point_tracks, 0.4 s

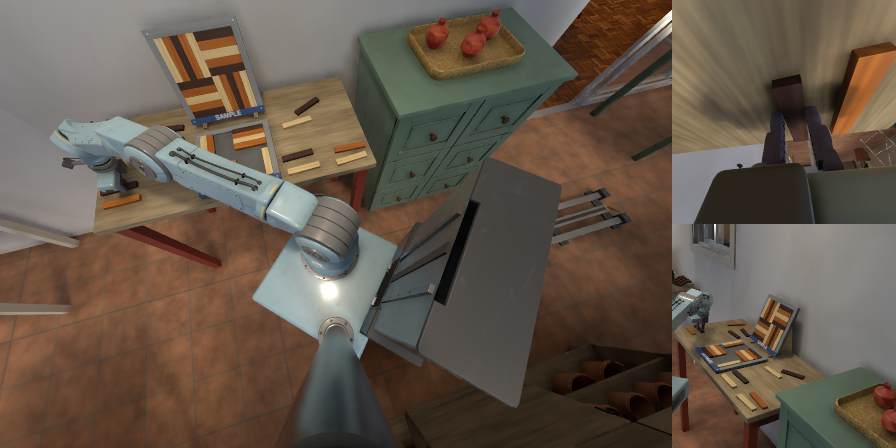R -737 -145 771, -25 42 87, 31 89 -34, 22. Camera 686, 0 -37 -93
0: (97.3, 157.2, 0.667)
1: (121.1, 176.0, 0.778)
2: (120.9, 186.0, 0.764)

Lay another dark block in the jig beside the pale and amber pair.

0: (91.9, 153.7, 0.652)
1: (116.8, 175.9, 0.760)
2: (116.7, 180.8, 0.753)
